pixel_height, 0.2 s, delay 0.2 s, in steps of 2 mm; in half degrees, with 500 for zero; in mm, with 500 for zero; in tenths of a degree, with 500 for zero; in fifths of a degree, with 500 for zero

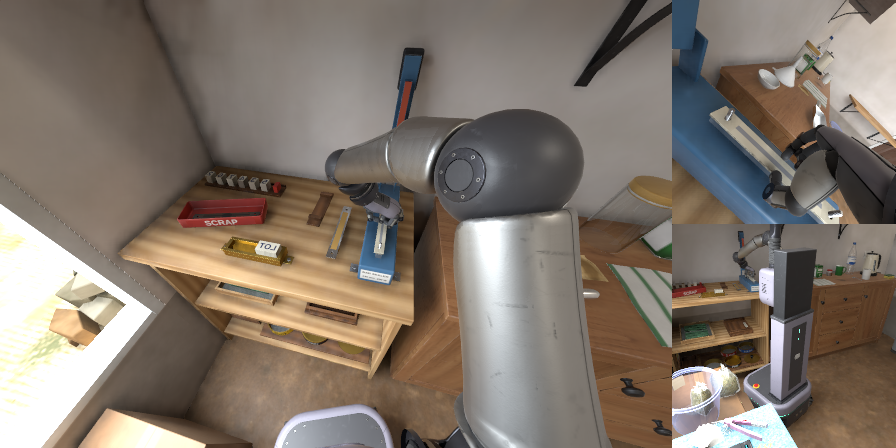R 120 407 397, 6 99 14, 97 -2 -23, 10, tips 15 23 91, 15 53 92, 5 38 52, -8 36 47. Base. Head -7 46. Camera 1282, 0 72 70, 100 0 0

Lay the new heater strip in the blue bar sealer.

R382223437500500500507t499494501i499507500m500500501r500500501 B500500500 E499500
